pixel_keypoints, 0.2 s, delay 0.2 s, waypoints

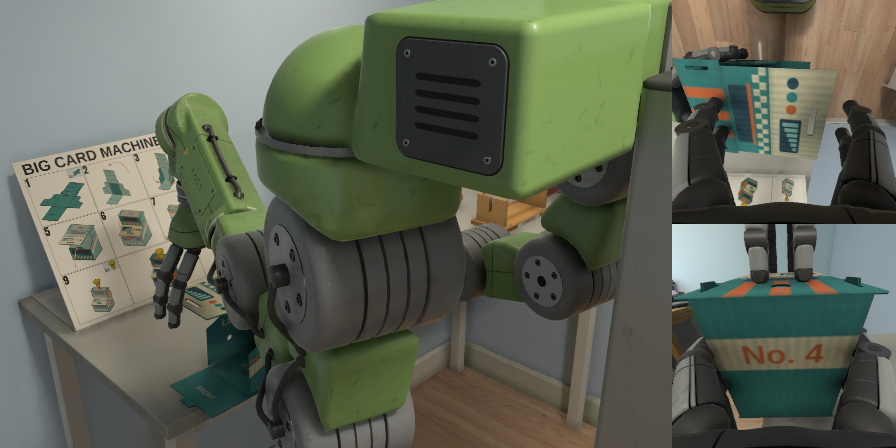R -127 156 1096, -72 27 -64, -69 -24 68, 120, tips 18 -70 147, 18 66 148, -18 65 148, -18 -68 147. L -183 106 1019, 3 93 37, -72 28 -64, 126, tips 18 74 147, 18 -76 146, -18 -76 145, -18 74 146. Base. Camera 1426, -3 -93 -37

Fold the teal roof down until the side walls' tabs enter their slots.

R481602507455667508399620510t500495500i500510499m500510499r500492498 L362501498332640502409589496t500499500i500506502m500505502 B500500500
